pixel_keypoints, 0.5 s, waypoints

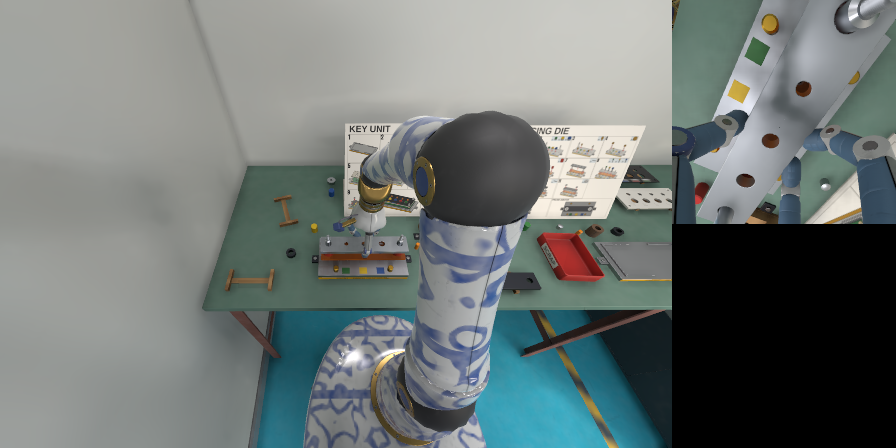R 80 47 724, -3 63 78, 0 -78 63, 43, tips 0 -43 147, 15 17 142, -16 17 142. Base. Camera 687, 0 -61 -79

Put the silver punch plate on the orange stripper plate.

R532482500528540495526509504t500494500i507503501m493503501 B500500500
